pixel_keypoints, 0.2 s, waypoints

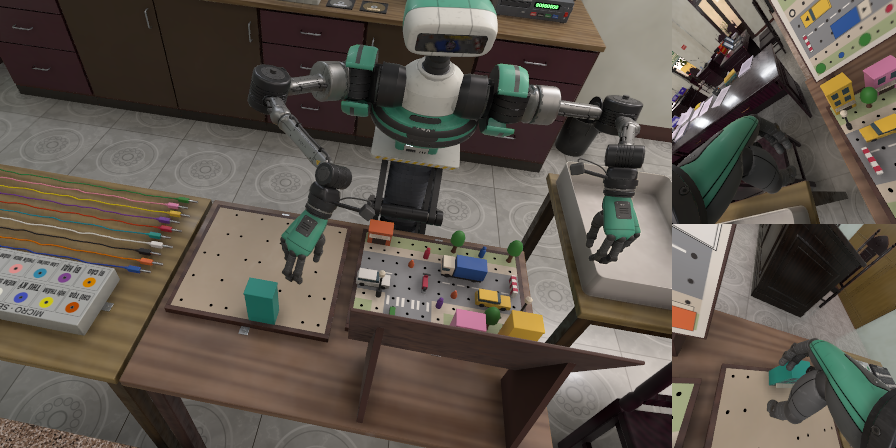R -67 98 1000, -6 67 74, -60 57 -56, 55, tips 15 12 124, 24 82 125, 7 82 125, -10 40 66, -21 39 60. L 601 61 1034, -6 68 73, 1 -73 68, 25, tips 15 -27 124, 24 -67 125, 7 -67 125, -10 -40 66, -22 -39 60. Base. Camera 1790, 5 -68 -73

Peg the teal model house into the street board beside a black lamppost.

R452514492461552492445583491t500500500i500500500m500499500r500500500l500500500 L781484500750524502759551498t500500500i500500500m500500500r500500500l500500500 B500500500
